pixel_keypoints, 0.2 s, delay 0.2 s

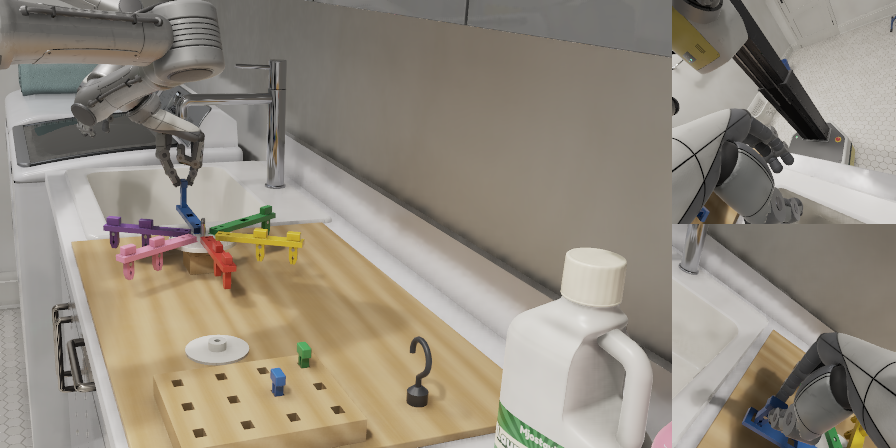R -293 -87 1599, 2 95 32, 93 -13 33, 2, tips 16 37 134, 17 61 136, 7 49 68, -11 46 60. L -517 -208 1790, -4 95 29, 37 -26 89, 38, tips 14 -23 134, 26 -77 136, 7 -77 136, -11 -43 71. Base. Camera 541, 4 -95 -30

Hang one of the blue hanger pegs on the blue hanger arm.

R343343501344435502352433500t501510497i502489496m500500500r500500500 L259272500269353498254359502t500500500i500500500m500501500r500500500 B500500500
